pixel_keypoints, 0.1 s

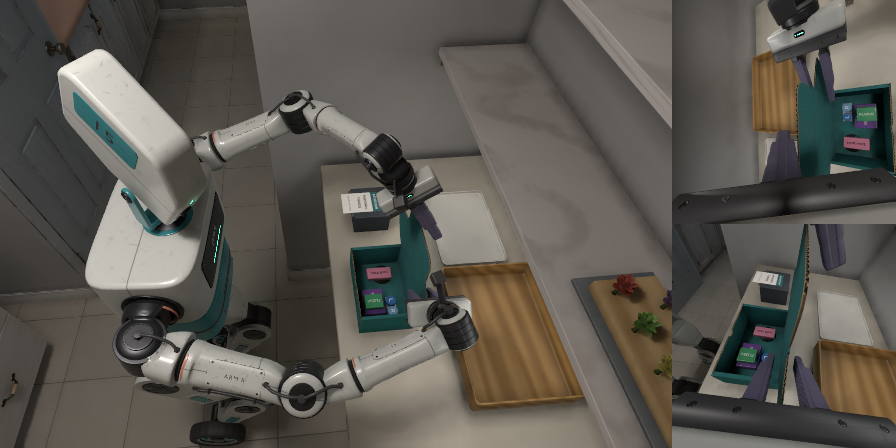R 205 171 1039, -7 -9 99, 100 -7 6, 34. L 229 20 987, 54 61 58, -84 46 29, 0. Base. Camera 1089, 1 -60 -80

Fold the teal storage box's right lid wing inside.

R597624501572604501593602500 L575461500 B500500500
